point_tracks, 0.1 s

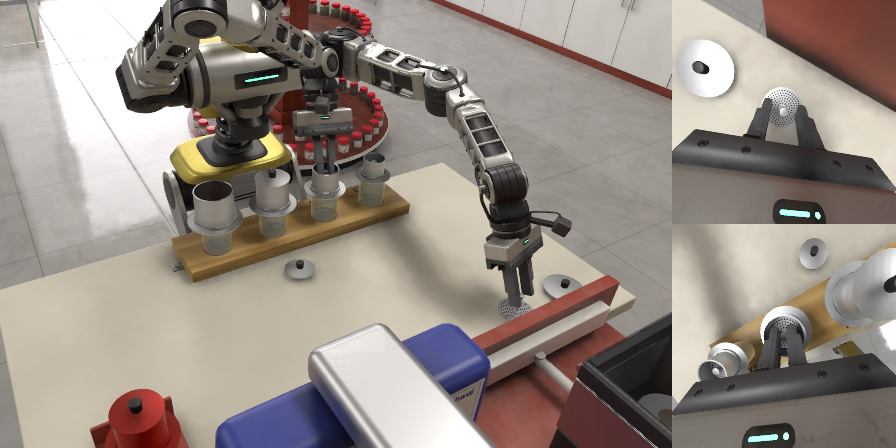R -21 -108 1188, 6 97 25, -96 12 -24, 10. L 330 125 1048, 23 92 33, -70 39 -60, 33. Base. Camera 737, 4 -81 -58
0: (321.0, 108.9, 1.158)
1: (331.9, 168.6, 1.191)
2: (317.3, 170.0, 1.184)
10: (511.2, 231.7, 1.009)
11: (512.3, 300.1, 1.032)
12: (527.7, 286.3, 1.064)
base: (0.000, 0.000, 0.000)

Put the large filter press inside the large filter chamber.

0: (320.9, 109.4, 1.159)
1: (329.4, 169.3, 1.191)
2: (319.7, 170.2, 1.186)
10: (511.2, 231.4, 1.009)
11: (512.3, 299.9, 1.032)
12: (527.7, 286.0, 1.064)
